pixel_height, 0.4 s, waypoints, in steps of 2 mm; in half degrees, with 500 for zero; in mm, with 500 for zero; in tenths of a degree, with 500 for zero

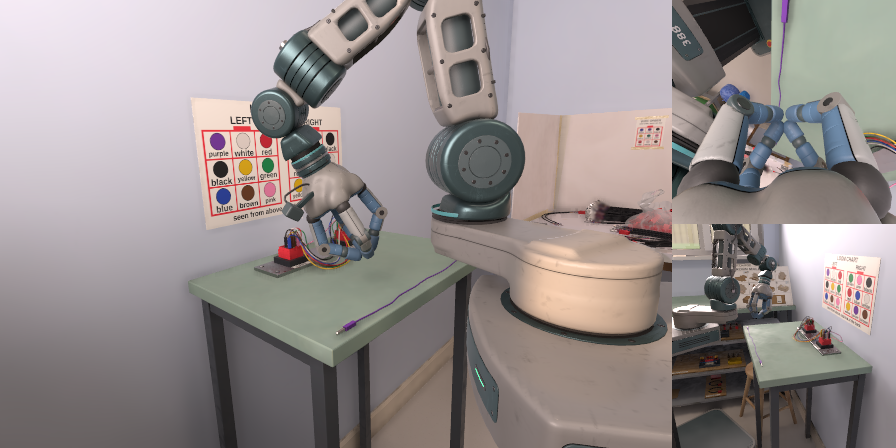R 42 176 590, 47 88 9, -21 1 98, 6, tips 0 -14 152, 16 0 150, 0 11 150, -11 0 150. Base. Camera 1120, -1 22 98, 100 4 0

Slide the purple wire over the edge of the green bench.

R386269461500510497530t500487505i511500507m500517507r484500507 B500500499
